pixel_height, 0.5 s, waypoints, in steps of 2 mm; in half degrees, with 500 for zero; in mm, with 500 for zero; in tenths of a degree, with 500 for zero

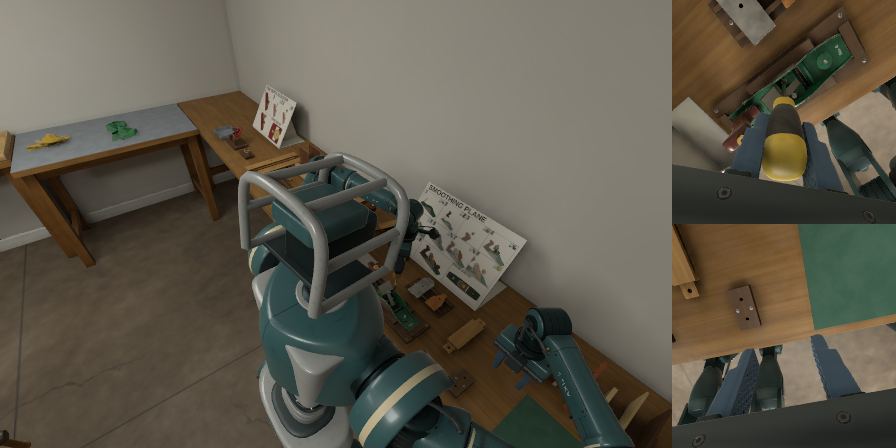R 409 758 354, -1 100 1, 57 1 -82, 50. L 205 766 709, -1 100 0, -26 0 -96, 29. Base. Camera 1826, 0 65 76, 100 0 0

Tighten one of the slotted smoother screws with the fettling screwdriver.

R508372534 L398264529500500500472 B500500500
